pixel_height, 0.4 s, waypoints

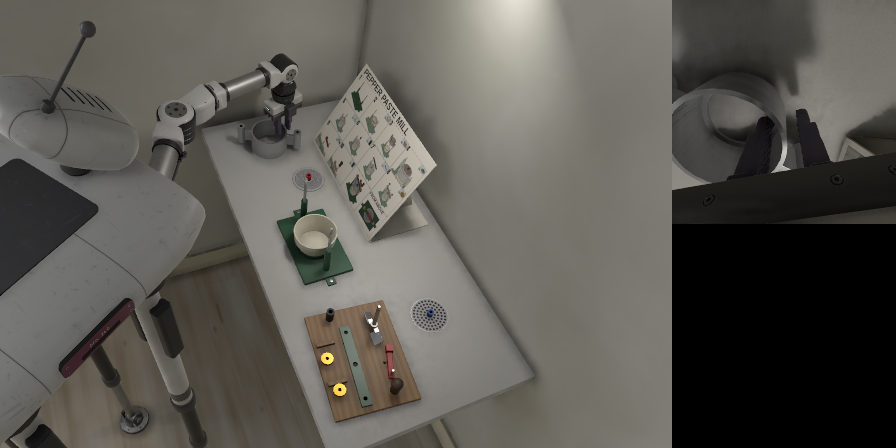R -51 1253 1331, 1 100 0, 74 -1 67, 26. Camera 1304, 7 79 61, 100 -9 0

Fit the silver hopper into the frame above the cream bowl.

R282127050500500500474
